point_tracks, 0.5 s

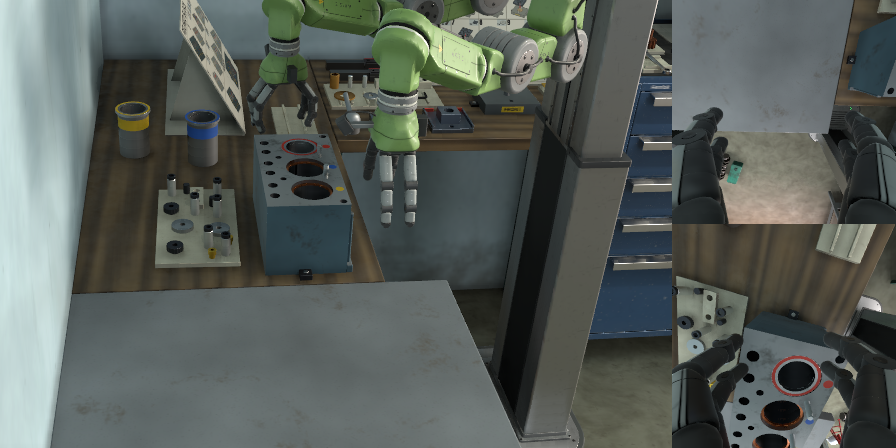R -111 -213 1977, -6 85 53, 90 -18 39, 86, tips 19 -51 146, 18 51 147, -18 51 147, -18 -51 147. L 82 -46 1513, -6 86 51, -15 -51 84, 126, tips 18 74 147, 18 -74 147, -18 -74 147, -18 74 147. Base. Camera 1017, 6 -86 -51
0: (282.8, 64.5, 1.914)
1: (256.7, 122.6, 1.957)
2: (304.4, 115.7, 1.998)
3: (0.019, -0.051, 0.146)
4: (0.018, 0.051, 0.147)
5: (-0.018, 0.051, 0.147)
6: (-0.018, -0.051, 0.147)
10: (393.9, 124.1, 1.452)
11: (378.1, 171.9, 1.575)
12: (396.8, 217.3, 1.451)
13: (0.018, 0.074, 0.147)
14: (0.018, -0.074, 0.147)
15: (-0.018, -0.074, 0.147)
16: (-0.018, 0.074, 0.147)
base: (0.000, 0.000, 0.000)

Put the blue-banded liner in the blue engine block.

0: (243.2, 57.2, 1.993)
1: (220.6, 115.2, 2.027)
2: (259.7, 103.1, 2.091)
10: (393.4, 124.0, 1.452)
11: (377.6, 171.9, 1.575)
12: (396.3, 217.1, 1.451)
